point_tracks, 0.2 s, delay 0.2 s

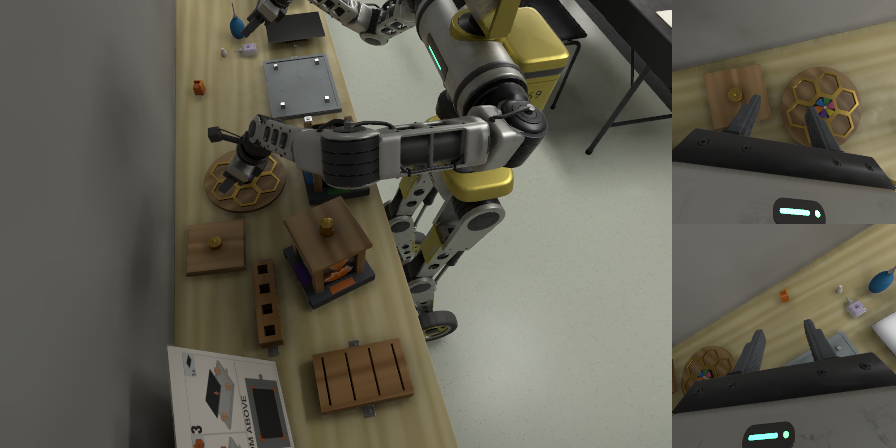R -239 -548 1203, -69 29 66, 15 -83 54, 54. L -251 -111 1034, -54 35 76, 28 -79 55, 62. Base. Camera 972, -1 -54 -84
0: (274.4, -3.3, 1.124)
1: (244.6, 32.4, 1.183)
2: (251.6, 16.6, 1.223)
10: (248.9, 152.1, 0.943)
11: (236.1, 163.7, 1.057)
12: (221.8, 188.9, 1.012)
base: (0.000, 0.000, 0.000)

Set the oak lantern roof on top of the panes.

0: (274.4, -3.4, 1.124)
1: (244.6, 32.3, 1.183)
2: (251.6, 16.5, 1.223)
10: (242.3, 179.9, 0.954)
11: (221.9, 192.7, 1.057)
12: (217.2, 220.8, 1.011)
